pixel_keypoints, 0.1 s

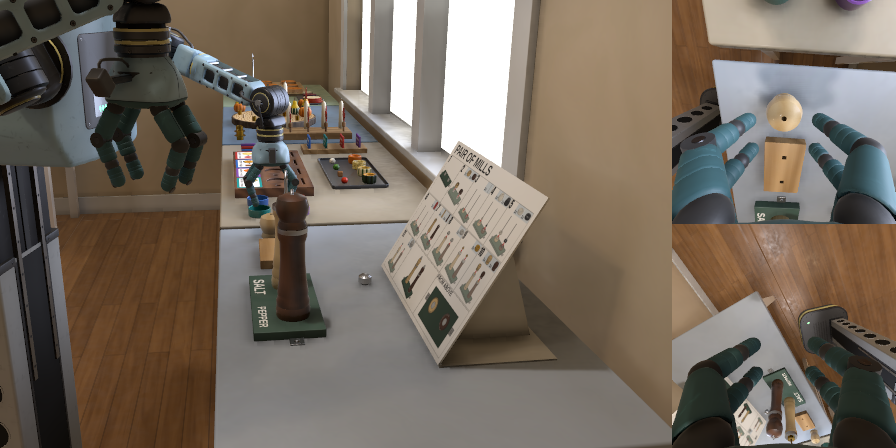R -212 -58 819, -1 95 31, -95 -11 30, 48, tips 18 -32 131, 19 32 131, -19 32 131, -19 -32 131. L -148 -60 1629, -1 95 30, 98 -5 19, 57, tips 19 37 130, 19 -37 131, -19 -37 131, -19 36 131. Base. Camera 542, 1 -95 -31

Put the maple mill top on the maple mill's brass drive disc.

R309266500340427501293421499t500500500i500500500m500500500r500500500 L434388505453463506417465505t500500500i500500500m500500500r500500500 B500500500
